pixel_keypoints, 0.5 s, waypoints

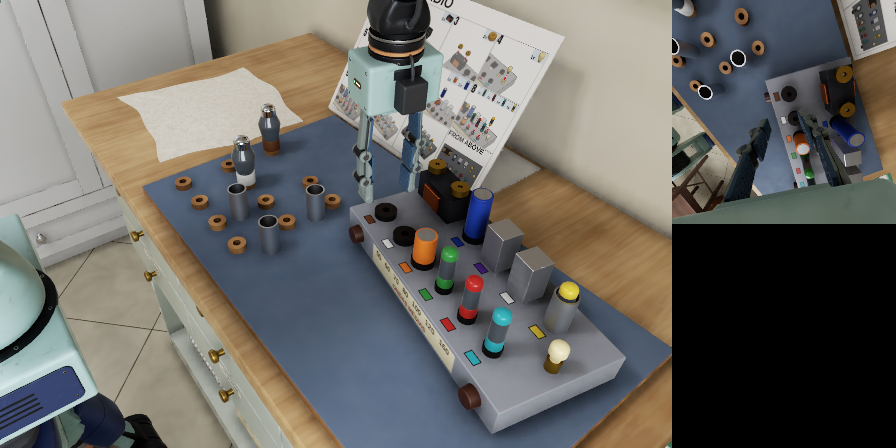R 69 -59 741, 1 75 66, 91 -27 30, 50. Base. Camera 600, 0 -75 -66

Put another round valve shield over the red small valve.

R479299619460415608502399606
